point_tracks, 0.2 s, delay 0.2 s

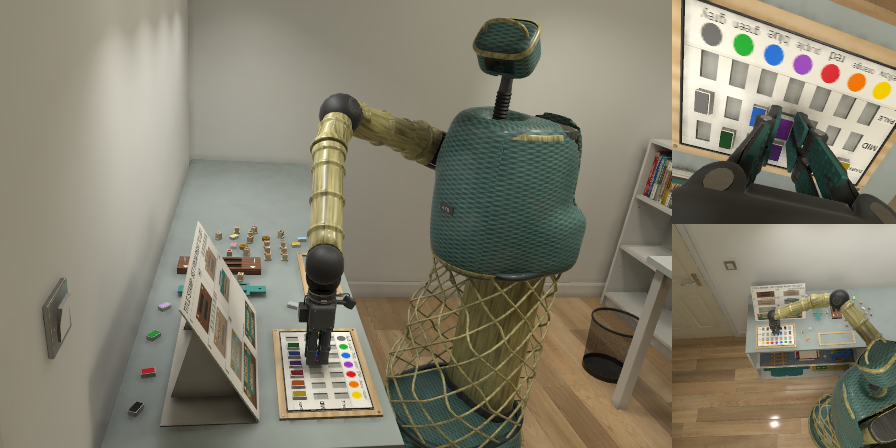R -45 301 1275, -9 92 38, 15 38 -91, 18. Base. Camera 799, 9 -92 -37
0: (319.7, 307.9, 1.230)
1: (314.8, 347.8, 1.293)
2: (316.7, 357.6, 1.258)
base: (0.000, 0.000, 0.000)

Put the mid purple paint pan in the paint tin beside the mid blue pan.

0: (319.3, 310.7, 1.233)
1: (314.8, 352.6, 1.287)
2: (315.9, 357.9, 1.269)
